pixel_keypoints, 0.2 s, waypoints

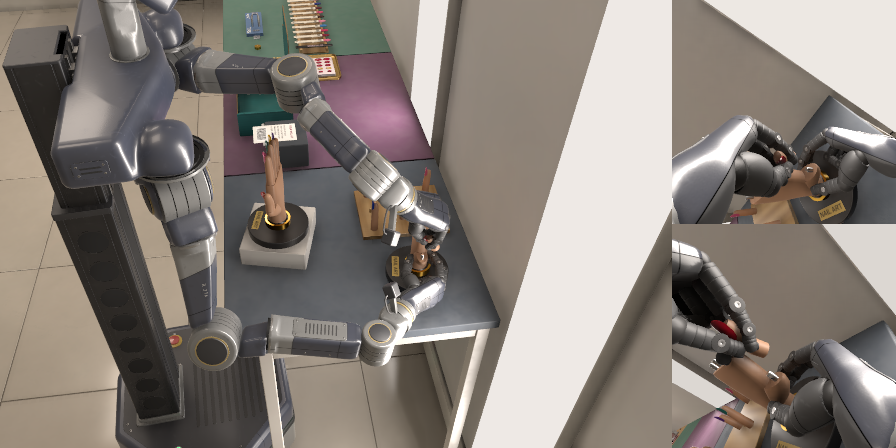R 178 75 1324, -5 -64 76, 100 -4 3, 22, tips 17 29 124, 25 65 126, 6 66 125, -10 43 56, -22 42 51. L 176 33 1249, -2 49 87, -100 -1 -1, 0, tips 16 -49 121, 26 -57 126, 5 -37 119, -10 -43 56, -22 -42 51. Base. Camera 1046, 0 -73 -69

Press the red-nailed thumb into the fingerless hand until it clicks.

R591612501576552502588551502t500536484i496479492m499481491r500500500l501499501 L594471506579522502589524501t502479488i494519492m499502498r500501500l501500500 B500500500
